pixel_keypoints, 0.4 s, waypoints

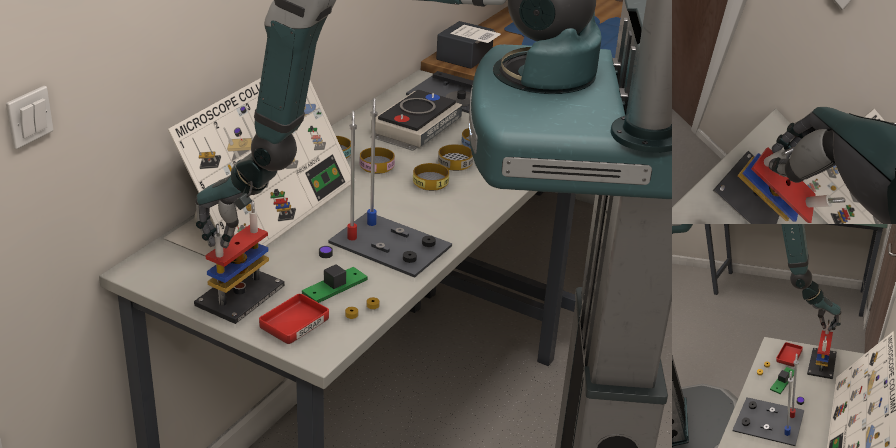R -209 27 1977, 0 85 53, -87 -26 42, 5, tips 16 36 124, 24 57 125, 6 54 125. Base. Camera 1220, 0 -85 -53

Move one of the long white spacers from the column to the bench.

R377384481386477483377472481t500505498i499497499m500496498 B500500500
